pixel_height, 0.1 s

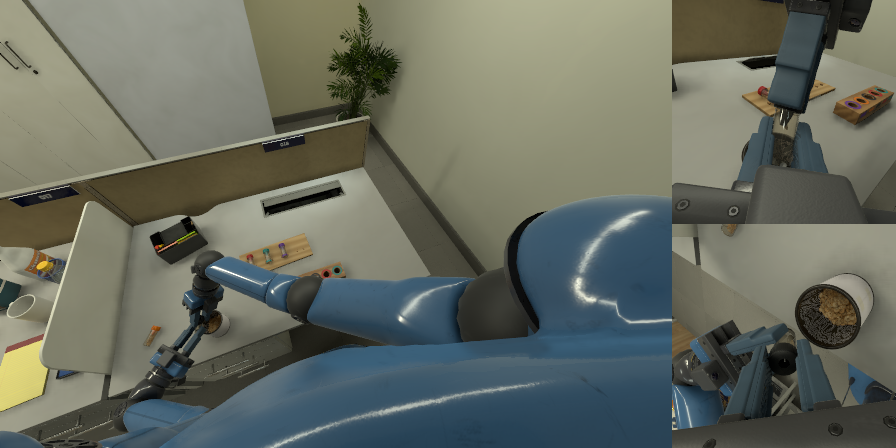R -425 765 165, -37 81 -46, 53 59 61, 26. L -438 793 140, 38 11 92, 92 6 -39, 22. Base. Camera 922, 0 83 56, 100 0 0

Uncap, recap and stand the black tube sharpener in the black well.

R199318154493516492492 L196327130506502514492 B500500500
